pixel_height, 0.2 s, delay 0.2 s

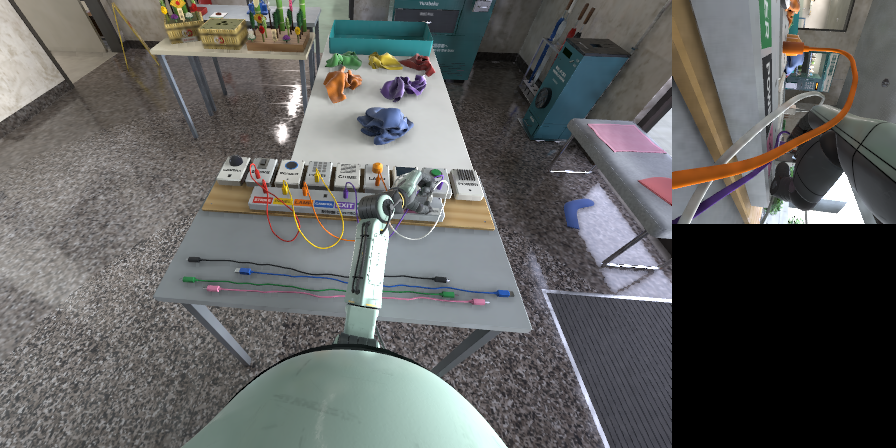R 288 622 606, 85 52 7, 4 -20 98, 9, tips 22 36 129, 23 77 131, 7 53 90, -14 48 80. Base. Camera 678, 0 77 63, 100 0 0

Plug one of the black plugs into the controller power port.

R425194075498501526499t500500500i500500500m500500500r500500500 B500500500
